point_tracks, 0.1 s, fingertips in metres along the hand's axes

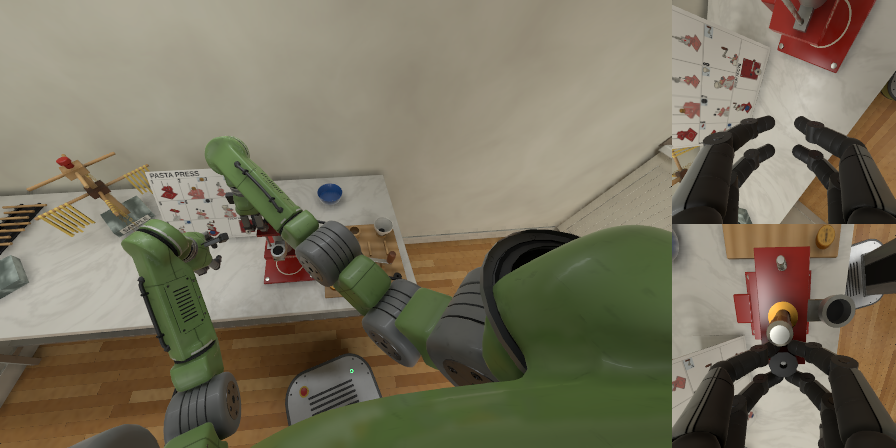R -235 -2 693, 0 59 81, 9 81 -59, 8, tips 19 -11 146, 18 12 146, -18 8 146, -18 -8 145. L -367 87 649, -17 19 97, 39 91 -12, 21, tips 18 19 147, 18 -18 146, -18 -18 146, -18 18 146. Base. Camera 837, 0 -59 -81
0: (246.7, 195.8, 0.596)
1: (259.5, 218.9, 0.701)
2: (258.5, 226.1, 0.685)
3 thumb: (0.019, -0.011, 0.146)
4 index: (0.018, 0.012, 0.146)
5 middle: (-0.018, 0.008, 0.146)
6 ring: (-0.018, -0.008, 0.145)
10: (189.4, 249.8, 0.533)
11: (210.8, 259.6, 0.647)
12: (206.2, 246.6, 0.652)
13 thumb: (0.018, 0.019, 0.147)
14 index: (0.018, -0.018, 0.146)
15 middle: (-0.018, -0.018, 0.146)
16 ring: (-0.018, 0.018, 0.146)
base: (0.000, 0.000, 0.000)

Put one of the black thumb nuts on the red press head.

0: (247.0, 196.1, 0.596)
1: (259.6, 220.1, 0.699)
2: (258.9, 225.3, 0.688)
3 thumb: (0.018, -0.007, 0.144)
4 index: (0.018, 0.006, 0.143)
5 middle: (-0.018, 0.002, 0.143)
6 ring: (-0.018, -0.004, 0.143)
10: (189.8, 249.7, 0.534)
11: (211.0, 259.5, 0.647)
12: (206.4, 246.4, 0.652)
13 thumb: (0.018, 0.018, 0.147)
